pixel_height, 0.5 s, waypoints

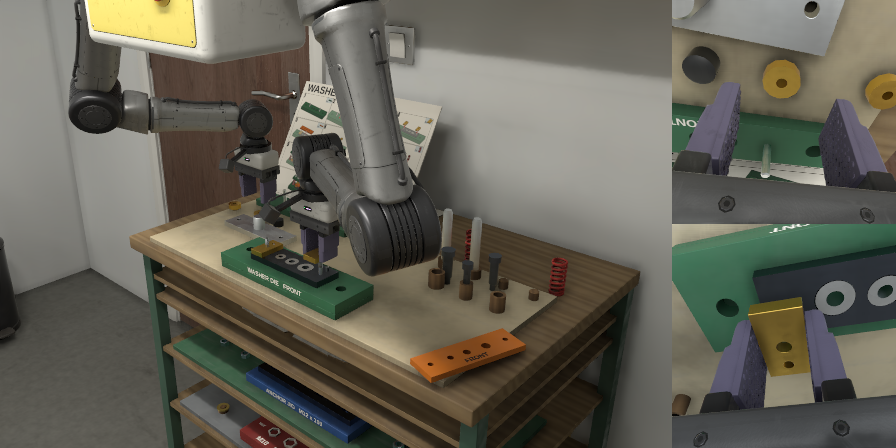R -34 531 1126, 0 100 0, -72 0 69, 29. L -182 561 1496, 0 100 0, -72 0 69, 56. Base. Camera 635, 0 39 92, 100 1 0

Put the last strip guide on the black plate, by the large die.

R319259084500500500491 L257192074 B500500500
